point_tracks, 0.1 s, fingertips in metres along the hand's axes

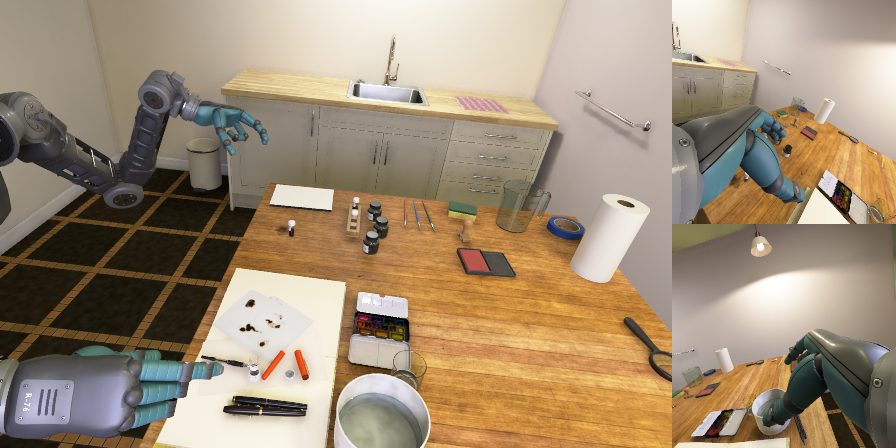R -164 147 423, 47 15 87, 88 -3 -47, 55, tips 15 -3 125, 15 90 126, 7 44 75, -10 40 66. L -205 -188 944, 59 81 -6, -64 42 -64, 82, tips 15 2 124, 23 -92 125, 6 -96 125, -10 -40 66. Base. Camera 1594, 8 -84 -53
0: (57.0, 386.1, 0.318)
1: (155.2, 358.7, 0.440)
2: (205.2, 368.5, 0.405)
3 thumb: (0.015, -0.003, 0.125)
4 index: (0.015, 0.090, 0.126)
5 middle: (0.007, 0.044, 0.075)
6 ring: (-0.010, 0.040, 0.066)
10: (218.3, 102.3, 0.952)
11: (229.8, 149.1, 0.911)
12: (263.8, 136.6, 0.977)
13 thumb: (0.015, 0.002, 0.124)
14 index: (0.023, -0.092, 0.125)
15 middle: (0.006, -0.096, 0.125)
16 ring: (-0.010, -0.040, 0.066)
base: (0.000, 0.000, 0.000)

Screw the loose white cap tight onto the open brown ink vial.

0: (91.1, 370.3, 0.350)
1: (177.6, 353.8, 0.468)
2: (216.7, 365.0, 0.438)
3 thumb: (0.015, 0.007, 0.125)
4 index: (0.015, 0.080, 0.126)
10: (219.9, 109.2, 0.949)
11: (232.8, 154.4, 0.909)
12: (261.0, 145.7, 0.962)
13 thumb: (0.015, -0.010, 0.124)
14 index: (0.024, -0.081, 0.125)
15 middle: (0.006, -0.085, 0.125)
